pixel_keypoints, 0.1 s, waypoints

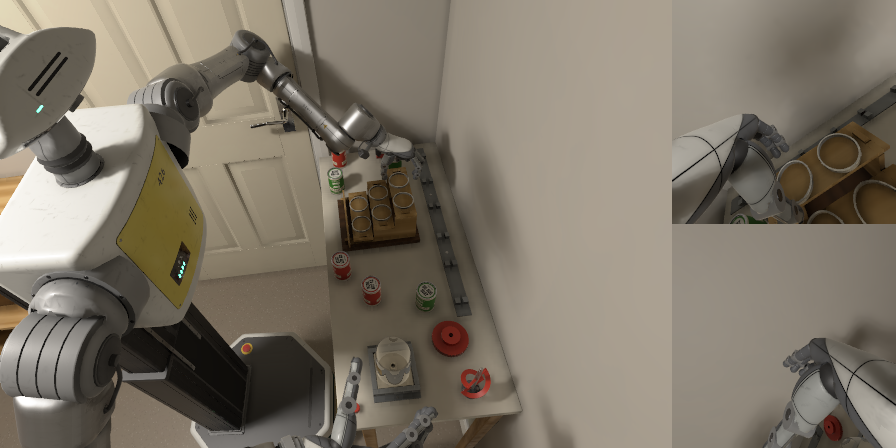R 80 239 598, 53 -72 45, 82 57 -5, 104, tips 9 -10 133, 25 112 135, 7 113 135, -11 113 131. L 196 -146 1248, 15 63 76, -99 12 9, 73, tips 11 -1 134, 26 -90 136, 7 -90 136, -11 -42 67. Base. Camera 1894, -11 -59 -80

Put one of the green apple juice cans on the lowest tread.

R511863500 L560364508550419500577408505t501497500i499497500m500496500r500499503 B500500500
